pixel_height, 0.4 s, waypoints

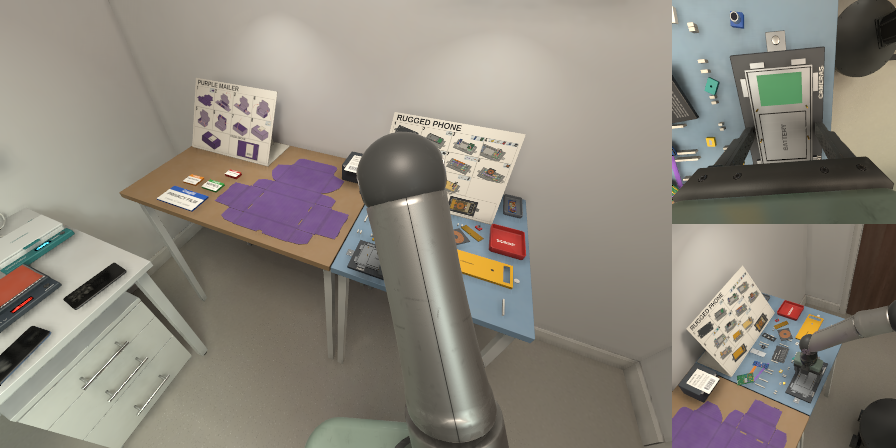R 151 663 522, -1 100 0, -39 0 -92, 87. Base. Camera 690, 0 70 71, 100 0 0

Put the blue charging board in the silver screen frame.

R391243054500498500475 B500500500
